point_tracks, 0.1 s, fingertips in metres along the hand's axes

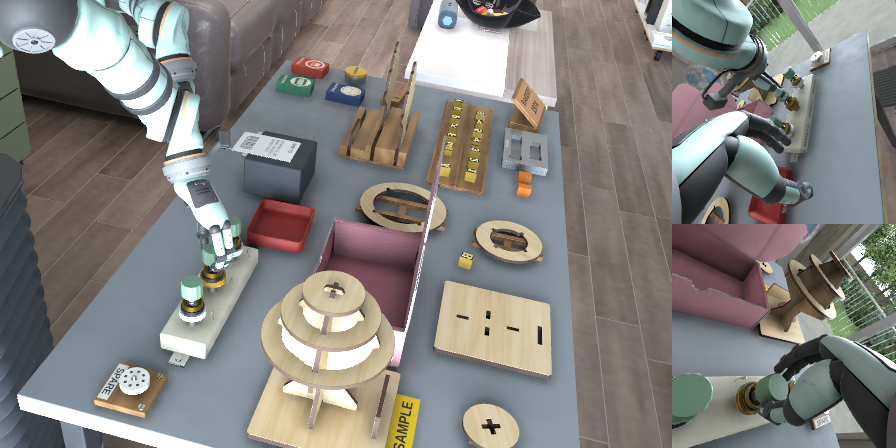R -179 43 993, -10 81 58, 55 53 -65, 35, tips 12 15 104, 20 62 106, 6 63 105. L -248 -115 1115, -10 80 59, -52 -55 66, 47, tips 13 -9 104, 20 -69 105, 5 -69 105. Camera 732, 10 -81 -58
0: (211.2, 182.5, 0.923)
1: (203.4, 242.0, 1.011)
2: (219.6, 263.3, 0.975)
3 thumb: (0.012, 0.015, 0.104)
4 index: (0.020, 0.062, 0.106)
5 middle: (0.006, 0.063, 0.105)
10: (179.7, 84.1, 1.044)
11: (174.4, 142.6, 1.137)
12: (189.9, 162.4, 1.093)
13 thumb: (0.013, -0.009, 0.104)
14 index: (0.020, -0.069, 0.105)
15 middle: (0.005, -0.069, 0.105)

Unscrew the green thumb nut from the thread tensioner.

0: (211.3, 181.6, 0.926)
1: (210.2, 241.0, 1.015)
2: (212.4, 262.3, 0.976)
3 thumb: (0.013, 0.016, 0.104)
4 index: (0.020, 0.056, 0.106)
5 middle: (0.006, 0.058, 0.105)
10: (179.8, 83.8, 1.045)
11: (174.5, 142.4, 1.137)
12: (190.1, 162.2, 1.093)
